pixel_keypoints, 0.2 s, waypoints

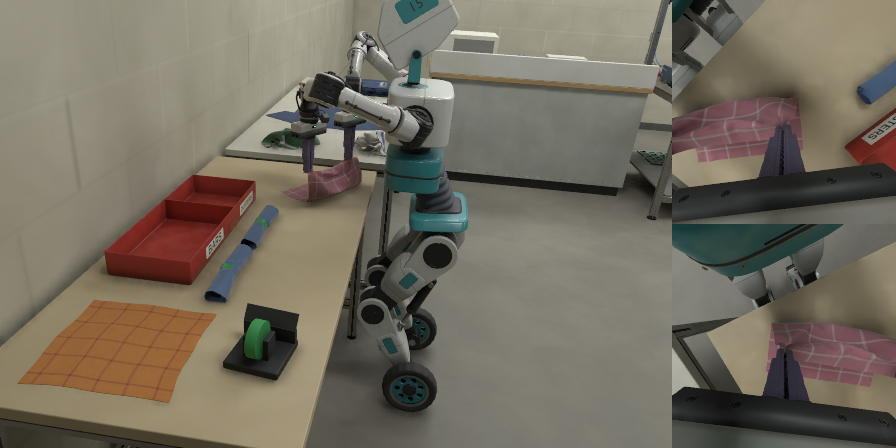R 46 -258 2135, -5 91 42, -67 28 -69, 3. L -98 -196 1984, -4 91 42, -67 28 -69, 2. Base. Camera 770, 5 -91 -42

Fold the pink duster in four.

R509351507510396508504399505 L468367507466417509468416505 B500500500
